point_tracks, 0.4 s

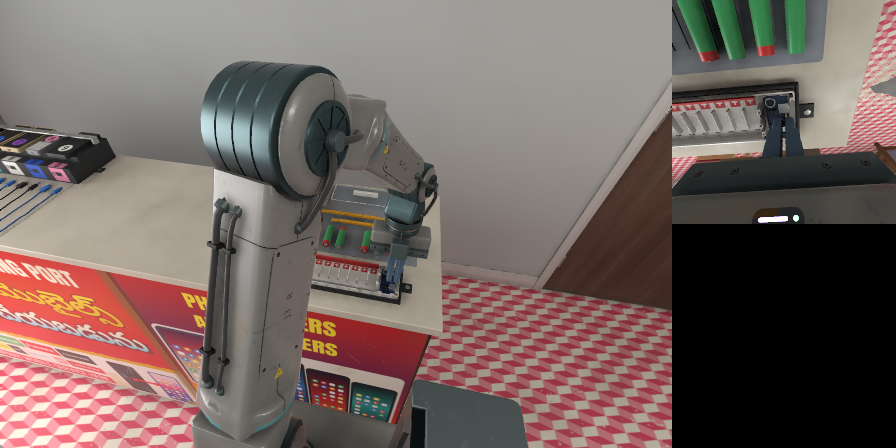R 122 109 692, -4 84 55, 98 15 -15, 4. Base. Head -77 42. Camera 584, 0 -74 -68
0: (401.0, 227.5, 0.626)
1: (386.8, 273.2, 0.694)
2: (398.1, 275.1, 0.690)
base: (0.000, 0.000, 0.000)
head: (-1.351, 0.742)

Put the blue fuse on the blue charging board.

0: (400.3, 231.6, 0.634)
1: (387.2, 276.6, 0.701)
2: (396.5, 278.2, 0.698)
